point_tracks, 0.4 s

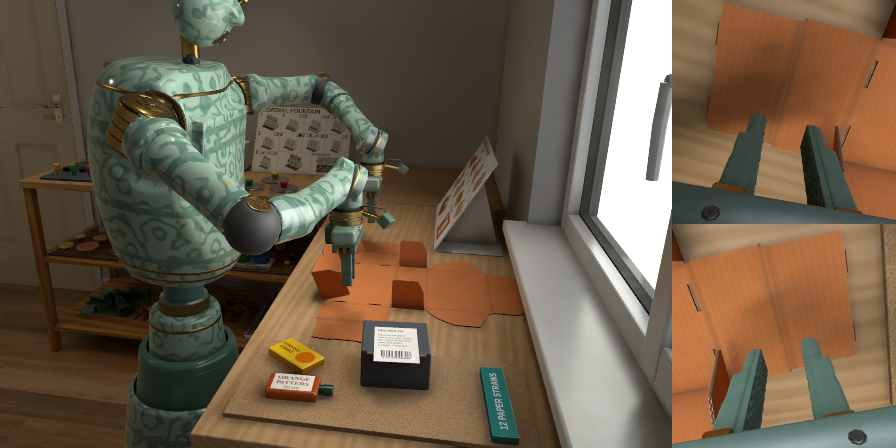R 27 111 1220, 3 95 32, -18 32 -93, 28. L 100 -20 1610, 2 95 31, -15 31 -94, 28. Base. Camera 610, 1 -95 -32
0: (346.3, 221.5, 1.182)
1: (349.5, 271.1, 1.243)
2: (345.9, 280.3, 1.198)
10: (371.1, 173.4, 1.573)
11: (370.3, 218.2, 1.588)
12: (371.9, 213.1, 1.633)
base: (0.000, 0.000, 0.000)

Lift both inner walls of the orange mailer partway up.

0: (348.9, 255.9, 1.119)
1: (349.9, 306.4, 1.180)
2: (346.2, 317.4, 1.135)
10: (379.7, 181.5, 1.658)
11: (377.5, 224.0, 1.673)
12: (379.0, 218.9, 1.718)
